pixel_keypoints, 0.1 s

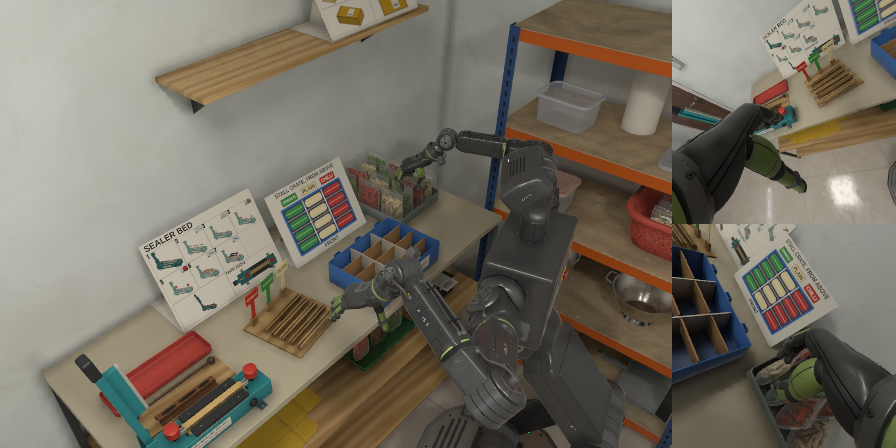R 260 -131 2127, -4 80 60, -99 -11 7, 33, tips 15 23 124, 24 71 125, 7 71 125, -10 40 66, -21 39 59. L 60 223 1396, 4 80 60, 88 26 -40, 96, tips 15 12 123, 21 -106 124, 4 -106 125, -13 -107 122, -28 -104 102. Base. Camera 1361, -4 -80 -60

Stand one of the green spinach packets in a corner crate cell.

R576399502580445501562441504t500500500i500500500m500500500r500500500l500500500 L524584500 B500500500
